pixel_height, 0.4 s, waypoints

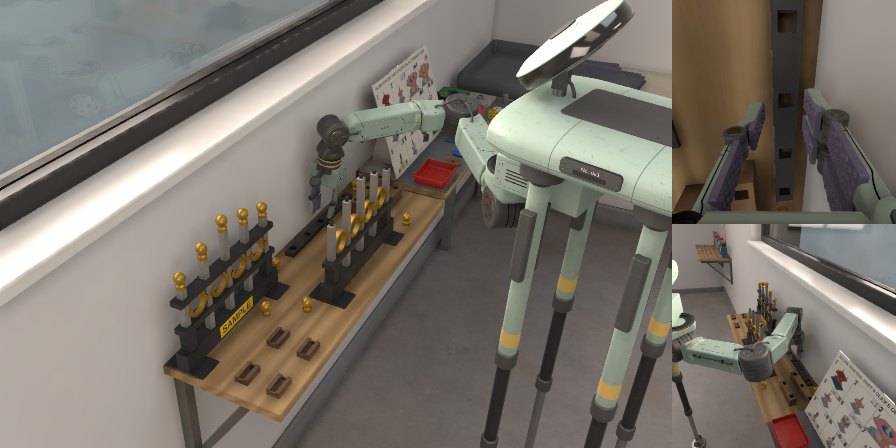R -35 1039 1678, -11 99 6, -88 -13 46, 36. Base. Camera 1096, 0 55 84, 100 0 0

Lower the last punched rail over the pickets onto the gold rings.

R321216027 B500500500
